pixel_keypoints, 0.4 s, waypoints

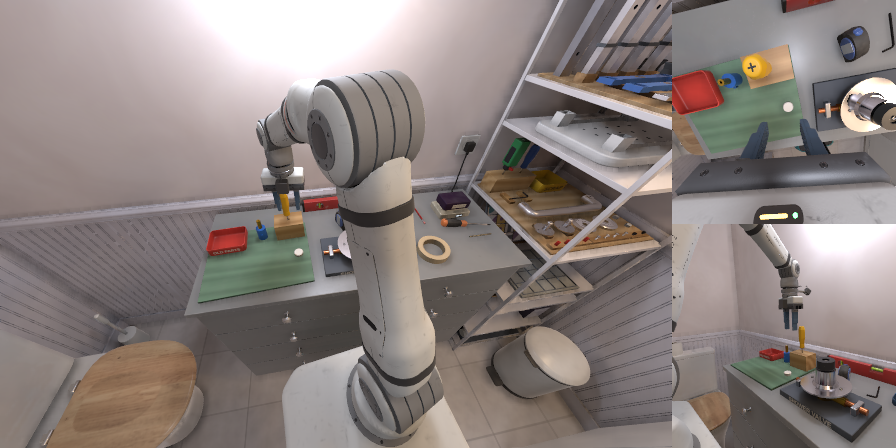R -145 -56 697, 0 71 70, 100 -5 5, 45. Base. Camera 664, 0 -71 -70

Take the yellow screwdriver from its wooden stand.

R438388545436438550454443529 B500500500
